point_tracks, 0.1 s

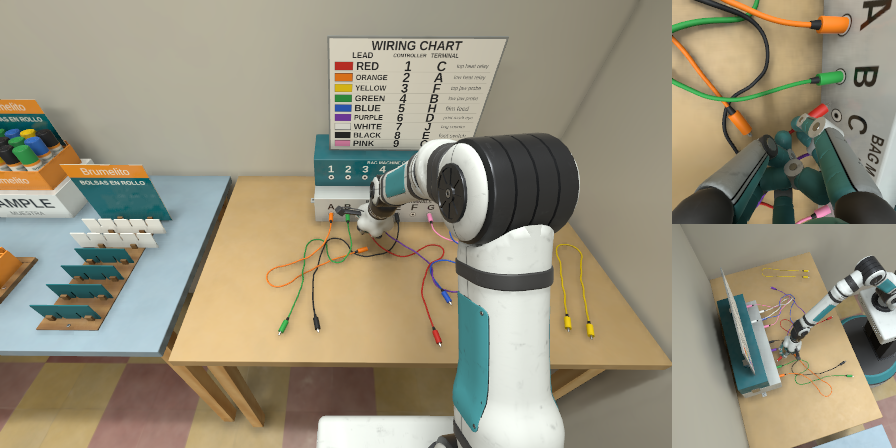R 97 24 936, -9 40 91, 86 -43 27, 23, tips 0 24 105, 21 0 150, 18 14 150, 5 -9 126, 23 9 80. Base. Head 0 45. Camera 1557, 0 -71 -71
0: (375.6, 214.1, 0.826)
1: (361.5, 234.1, 0.930)
2: (373.3, 227.9, 0.941)
3: (0.000, 0.024, 0.105)
4: (0.021, 0.000, 0.150)
5: (0.018, 0.014, 0.150)
6: (0.005, -0.009, 0.126)
7: (0.023, 0.009, 0.080)
base: (0.000, 0.000, 0.000)
head: (0.001, 0.785)

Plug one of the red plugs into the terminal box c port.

0: (375.6, 214.2, 0.826)
1: (360.9, 234.4, 0.930)
2: (373.8, 227.6, 0.942)
3: (0.000, 0.027, 0.098)
4: (0.016, 0.001, 0.147)
5: (0.013, 0.010, 0.149)
6: (0.011, -0.016, 0.114)
7: (0.020, 0.007, 0.092)
